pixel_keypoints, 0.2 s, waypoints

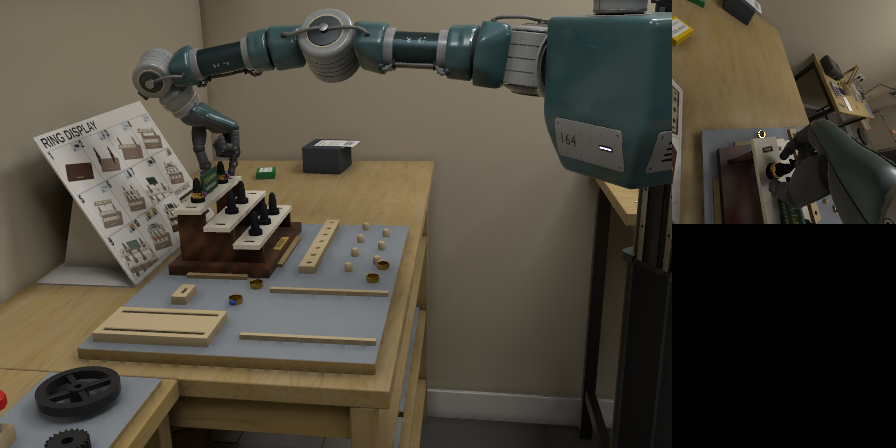R -223 -104 1402, 13 97 18, 80 -21 56, 17, tips 15 24 125, 15 69 126, 6 44 69, -10 40 63, -22 41 56. Base. Camera 478, -4 -95 -30

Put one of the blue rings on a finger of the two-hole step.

R375323499375419498394413500t500500500i500500500m500501502r500500501l500500502 B500500500
